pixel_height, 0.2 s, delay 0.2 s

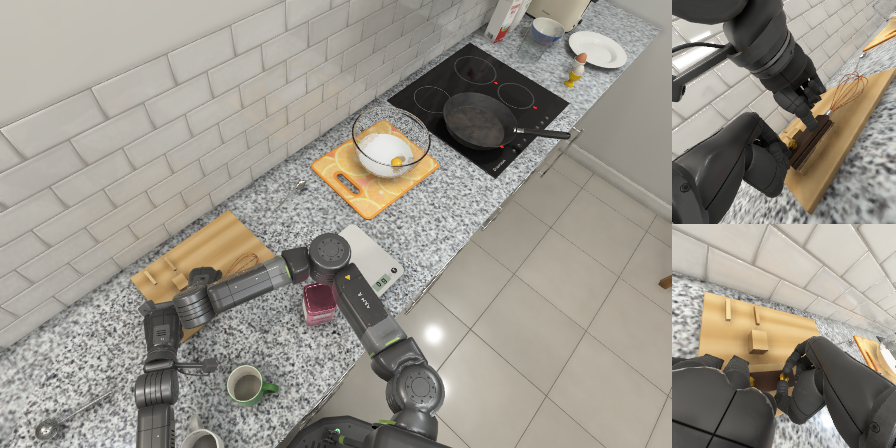R -246 998 372, -1 100 0, -16 0 99, 4, tips 17 33 106, 18 59 108, 7 45 65, -10 42 58, -22 41 53. L -299 991 313, -10 86 51, 18 52 -84, 0, tips 21 -44 80, 17 -51 125, 6 -44 75, -10 -40 66, -22 -38 60. Base. Camera 1046, 8 85 52, 100 -10 0

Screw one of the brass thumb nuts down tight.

R204293047500503499496t501513493i503486491m500500499r499500499l500500500 L179316040497500500500t500500500i499499500m500500500r500500501l500500500 B500500500
